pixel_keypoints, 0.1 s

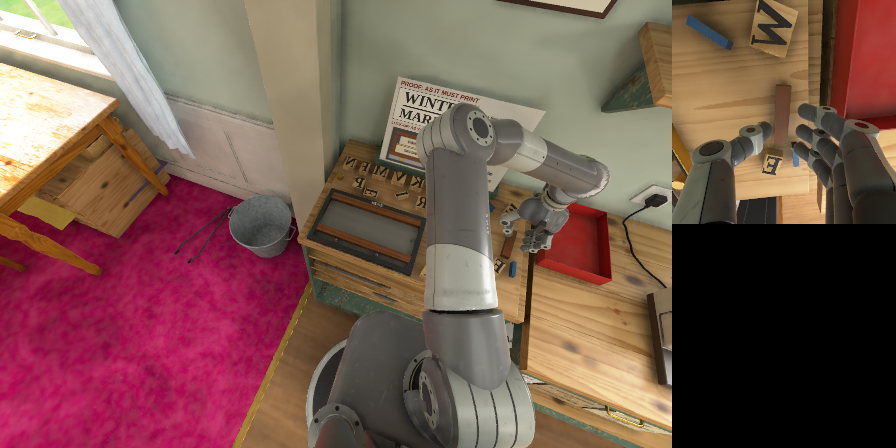R 570 35 897, 4 52 85, 87 40 -29, 31, tips 0 -28 175, 30 26 178, 0 26 178, -30 26 178. Base. Camera 878, 0 -50 -87

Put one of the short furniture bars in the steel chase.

R699488515671514512685522515t500500500i500500500m500500500r500499500 B500500500
